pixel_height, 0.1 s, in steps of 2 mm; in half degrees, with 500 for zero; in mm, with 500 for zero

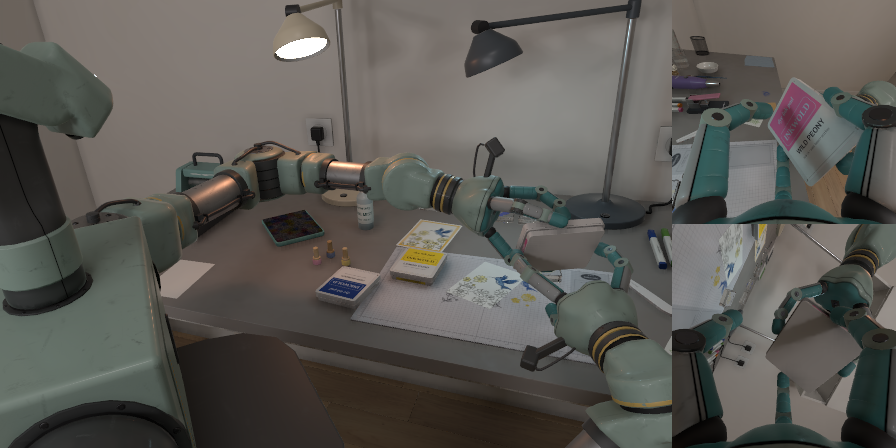R 273 399 622, -3 2 100, 1 -100 2, 109, tips 0 -59 147, 56 31 146, -56 31 146. L 284 349 662, 83 17 -53, -34 -60 -72, 75, tips 0 57 146, 20 -12 142, -48 -30 146. Camera 1309, -4 43 90, 100 8 0

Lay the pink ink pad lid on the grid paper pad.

R557274455500500500496t500508500i500501500m500501500 L557228480500500500485t501480498i500500500m520527495
